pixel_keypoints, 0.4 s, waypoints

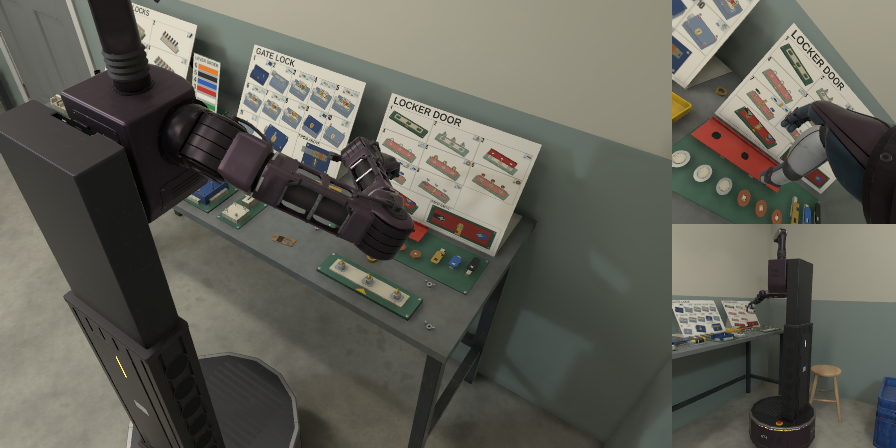R 109 -103 1327, 8 64 77, 57 -66 49, 67, tips 13 0 105, 19 79 106, 5 80 105, -8 34 56, -17 33 50. Base. Camera 1803, 0 -73 -68

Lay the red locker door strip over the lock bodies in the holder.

R549430582541490580557462575t500500500i500500500r500500500l499500500 B500500500
